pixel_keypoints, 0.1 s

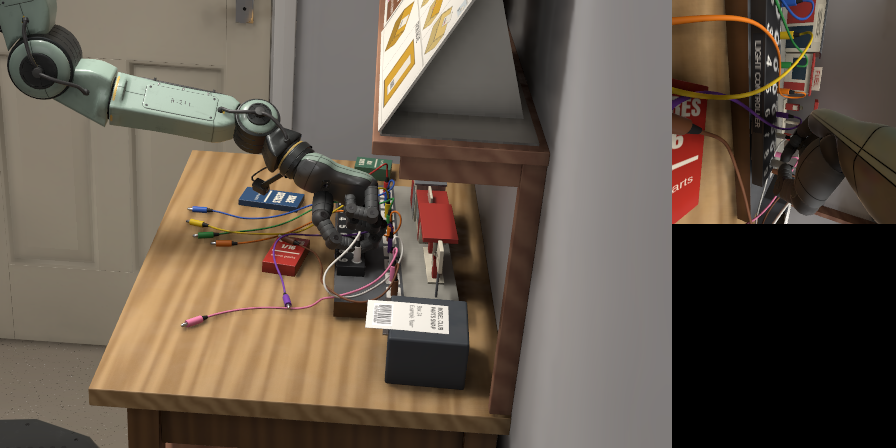R 37 41 1748, 23 87 -43, 95 -10 29, 0, tips 20 43 129, 24 66 133, 8 54 76, -13 52 68. Camera 866, 5 -90 -44

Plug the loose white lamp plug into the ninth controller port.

R505442501515541501527539501t503511493i503489490m500500503r500498503
